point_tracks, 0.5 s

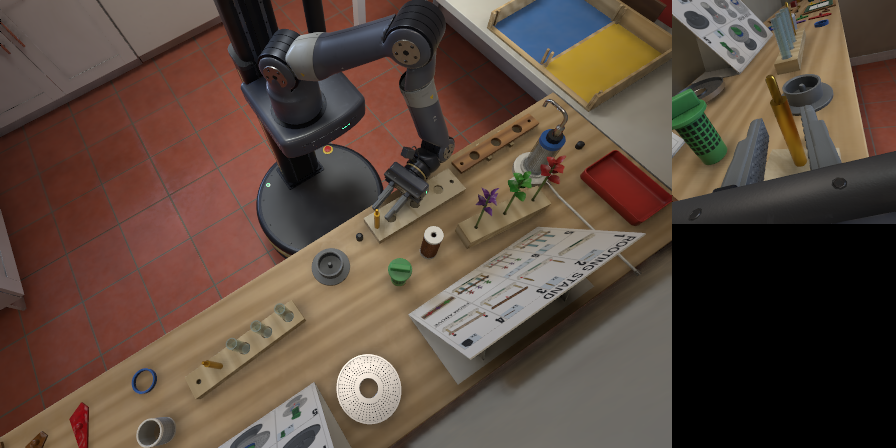R 120 -35 1016, -65 75 -8, -73 -60 34, 31. Base. Camera 1815, -10 -40 -91
0: (411.4, 174.8, 1.026)
1: (389.3, 215.3, 1.008)
2: (374.1, 203.7, 1.025)
base: (0.000, 0.000, 0.000)

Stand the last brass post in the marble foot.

0: (398.7, 152.8, 0.960)
1: (385.0, 200.6, 0.942)
2: (363.6, 189.6, 0.960)
